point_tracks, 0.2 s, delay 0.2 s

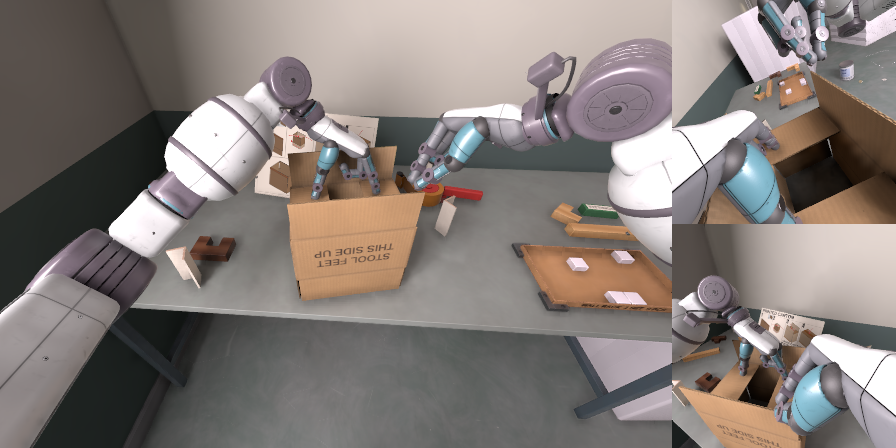R 148 -82 480, -56 66 50, -15 -68 72, 0, tips 21 48 152, 26 65 155, 8 54 85. L 25 -79 638, 2 82 57, -99 10 -11, 85, tips 21 14 152, 21 -129 153, 9 -54 93. Base. Head -7 43. Camera 1414, 0 -73 -68
0: (475.2, 117.7, 0.420)
1: (421.4, 179.2, 0.473)
2: (417.1, 172.9, 0.487)
3: (0.021, 0.048, 0.152)
4: (0.026, 0.065, 0.155)
5: (0.008, 0.054, 0.085)
10: (345.9, 138.0, 0.570)
11: (323.2, 191.2, 0.632)
12: (367.6, 187.5, 0.644)
13: (0.021, 0.014, 0.152)
14: (0.021, -0.129, 0.153)
15: (0.009, -0.054, 0.093)
base: (0.000, 0.000, 0.000)
head: (-0.120, 0.746)

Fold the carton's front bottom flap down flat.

0: (474.9, 118.7, 0.420)
1: (421.3, 180.0, 0.473)
2: (417.0, 173.7, 0.488)
3: (0.021, 0.051, 0.152)
4: (0.025, 0.063, 0.154)
10: (345.9, 138.5, 0.571)
11: (323.1, 191.6, 0.633)
12: (367.6, 187.8, 0.645)
14: (0.022, -0.129, 0.153)
15: (0.009, -0.054, 0.092)
